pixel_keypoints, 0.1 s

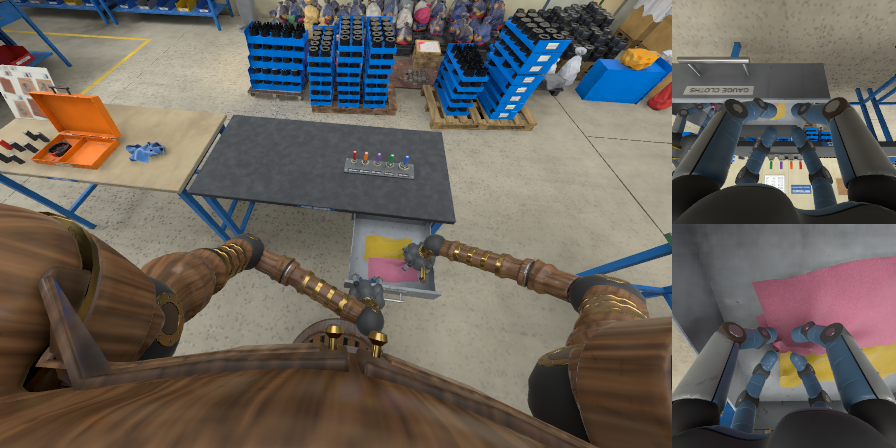R 370 186 1091, 1 38 93, -60 -74 31, 36, tips 0 -28 179, 28 0 179, 0 27 179, -28 0 179. L 119 253 919, 8 -8 99, -78 62 11, 36, tips 0 28 179, 28 0 179, 0 -28 179, -27 0 179. Base. Camera 1744, 0 -51 -86

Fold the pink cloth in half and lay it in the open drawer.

R583546500577560502571551498t500506500i494500500m500494500r506500500 L529608500523595499532585501t500501500i500500500m500499500r499499500 B500500500
